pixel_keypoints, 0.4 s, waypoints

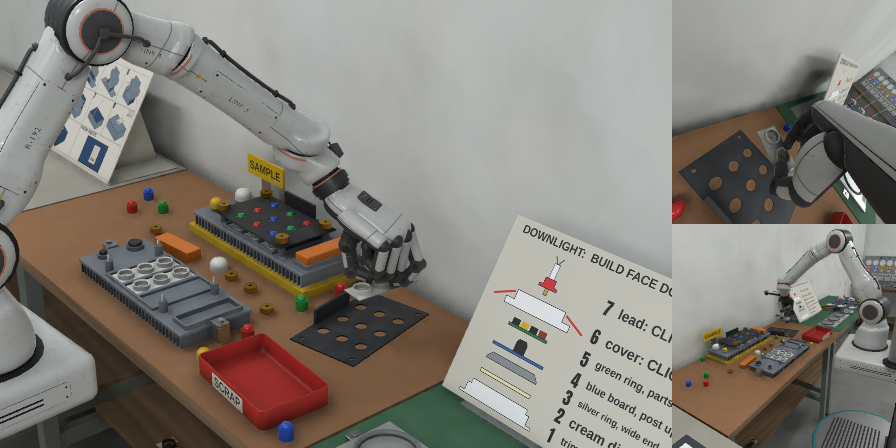R 79 108 1740, 2 91 41, 93 13 -35, 12, tips 25 42 155, 25 88 156, 9 64 89, -14 60 79, -31 59 72. Base. Camera 909, 1 -91 -41

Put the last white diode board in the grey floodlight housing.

R459477516456569514466572517t501516494i502485493m500499500r500500500l501500500 B500500500
